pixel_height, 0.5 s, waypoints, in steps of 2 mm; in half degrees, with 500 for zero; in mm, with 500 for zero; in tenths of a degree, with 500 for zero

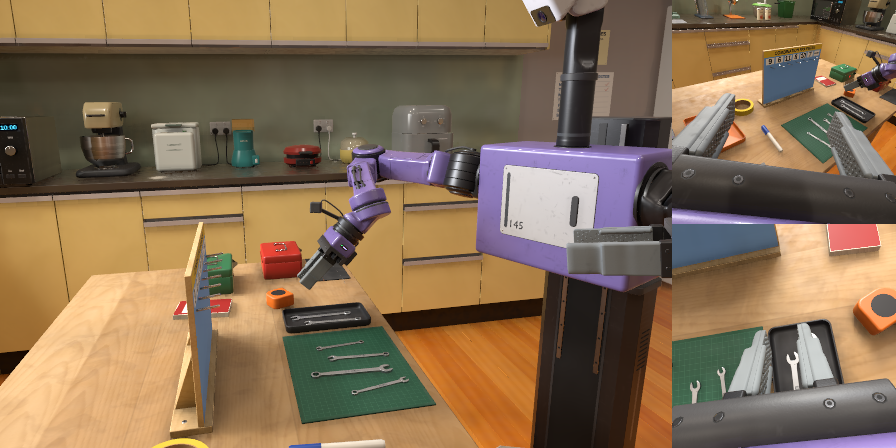R -70 364 1016, -67 73 -14, -20 0 98, 29. L 252 147 487, -87 14 47, 48 10 87, 94. Base. Camera 1216, 0 23 97, 100 2 0

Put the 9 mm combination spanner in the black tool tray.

R305264442500500500500 L583248534 B500500500
